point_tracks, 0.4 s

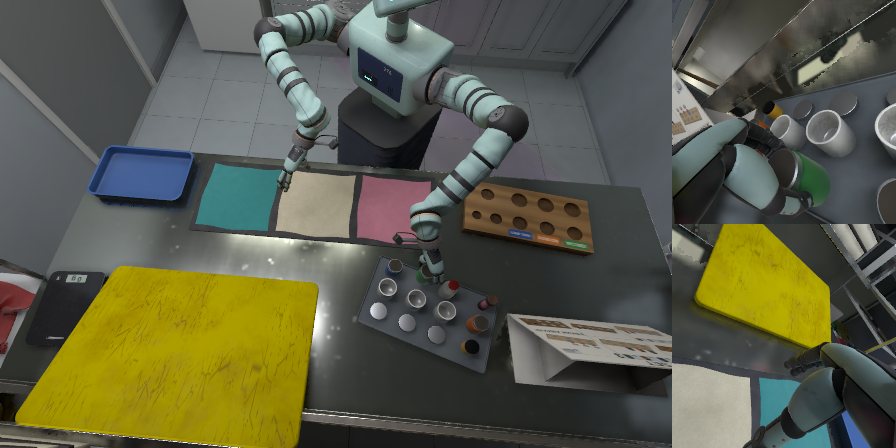R -118 -137 1024, -1 44 90, -68 66 -33, 81, tips 13 -10 103, 18 89 104, 3 90 105. L 266 143 1003, -1 44 90, -50 -78 38, 41, tips 13 -12 105, 17 -66 105, 3 -66 105. Base. Camera 1055, 1 -44 -90
0: (291.6, 152.2, 0.916)
1: (307.5, 167.1, 1.041)
2: (283.3, 187.7, 1.008)
3: (0.013, -0.010, 0.103)
4: (0.018, 0.089, 0.104)
5: (0.003, 0.090, 0.105)
10: (437.3, 257.5, 0.895)
11: (419.5, 263.3, 1.015)
12: (432.2, 280.7, 0.991)
13: (0.013, -0.012, 0.105)
14: (0.017, -0.066, 0.105)
15: (0.003, -0.066, 0.105)
base: (0.000, 0.000, 0.000)

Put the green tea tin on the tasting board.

0: (291.7, 152.2, 0.916)
1: (307.6, 167.1, 1.040)
2: (283.4, 187.6, 1.007)
10: (456.8, 240.1, 0.885)
11: (438.1, 249.9, 1.002)
12: (448.1, 263.1, 0.984)
13: (0.014, -0.033, 0.101)
14: (0.017, -0.053, 0.103)
15: (0.004, -0.058, 0.103)
